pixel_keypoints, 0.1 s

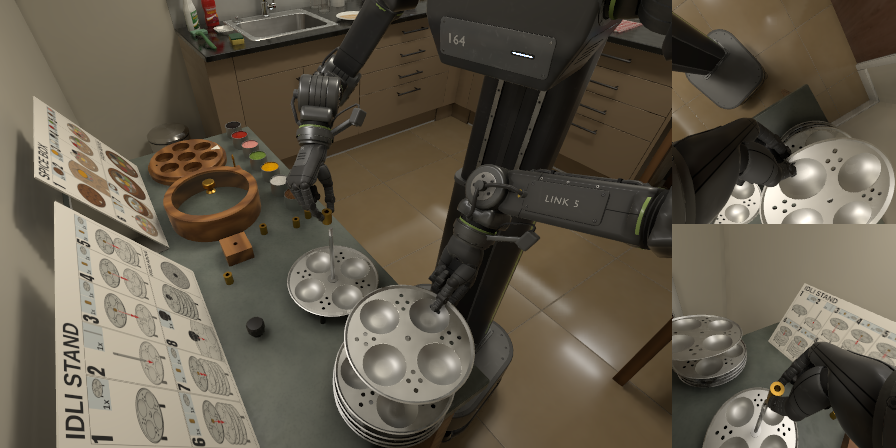R -21 -21 662, 34 85 41, -63 53 -57, 6, tips 13 25 104, 13 51 106, 5 37 55, -8 35 49, -18 34 45. L 161 131 597, -67 72 -20, -31 -51 -81, 0, tips 13 -34 104, 19 -45 105, 4 -43 104, -8 -32 49, -18 -35 43. Base. Camera 632, -2 -75 -67

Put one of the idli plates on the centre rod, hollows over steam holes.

R464392499493481498486490503t501505498i501495498m500500499r500500500l500500500 L644539500599618500600624500t503468482i497516492m500514492r500499500l500500500 B500500500
